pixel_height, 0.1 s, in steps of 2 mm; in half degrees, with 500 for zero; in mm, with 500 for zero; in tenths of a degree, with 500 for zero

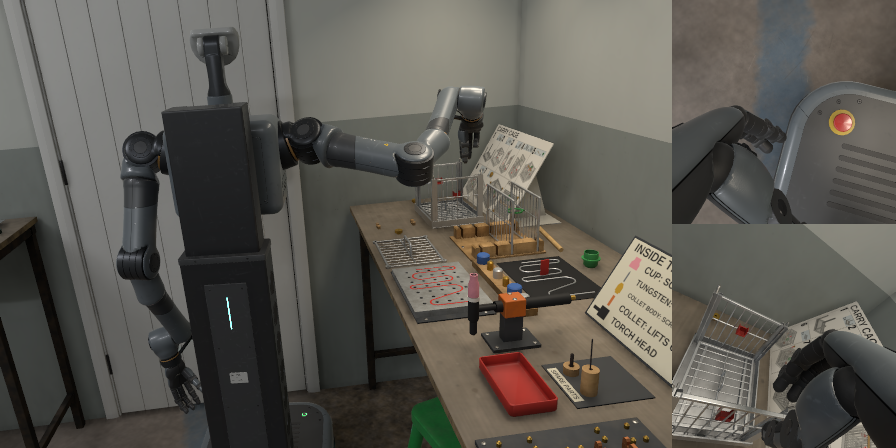R 381 381 1692, -1 100 5, 23 -4 97, 30, tips 17 23 124, 26 70 125, 6 70 125, -13 40 67. L -509 1041 1455, 64 65 -40, 47 -75 -47, 96, tips 17 13 122, 29 -106 123, 6 -107 125, -18 -107 121. Base. Camera 1440, -2 32 95, 100 7 0

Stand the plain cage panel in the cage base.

R469157528499518501499t500500500i500500500m500500500r500500500 L198396200m500500500 B500500500
